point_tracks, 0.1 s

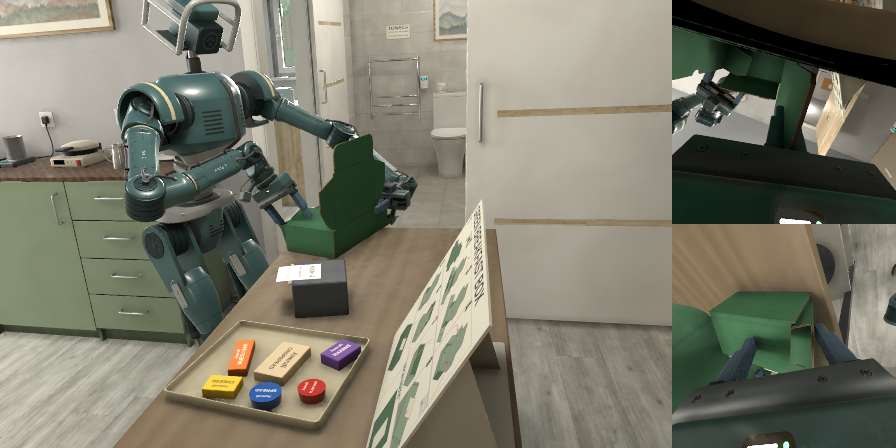R -108 -11 1462, 57 79 24, -73 36 58, 82. L 111 -41 1547, -50 34 -79, 86 12 -50, 3. Base. Camera 522, -6 -95 -31
0: (267.4, 182.3, 1.434)
1: (308.0, 211.7, 1.432)
2: (281.4, 225.6, 1.491)
10: (392.5, 195.4, 1.642)
11: (378.2, 208.8, 1.542)
12: (370.9, 208.0, 1.553)
base: (0.000, 0.000, 0.000)

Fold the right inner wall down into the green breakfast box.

0: (271.3, 182.2, 1.434)
1: (310.1, 212.8, 1.431)
2: (286.1, 225.7, 1.485)
10: (392.4, 195.2, 1.642)
11: (378.0, 208.9, 1.541)
12: (371.5, 208.2, 1.552)
